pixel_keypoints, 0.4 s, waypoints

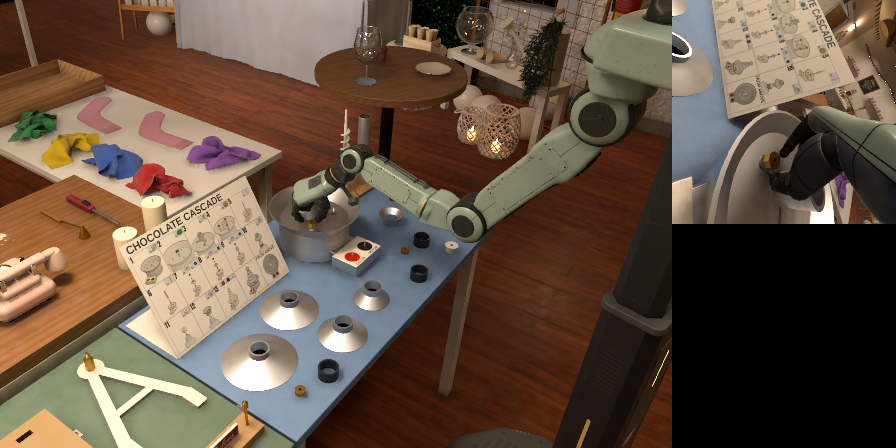R -77 -18 1788, -5 59 81, -100 1 -6, 16, tips 19 31 148, 20 79 150, 8 53 89, -13 48 80. Base. Camera 1113, 3 -83 -56

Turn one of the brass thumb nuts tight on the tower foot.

R471459485478498486462498486t501501500i500502500m500500499r500500500 B500500500
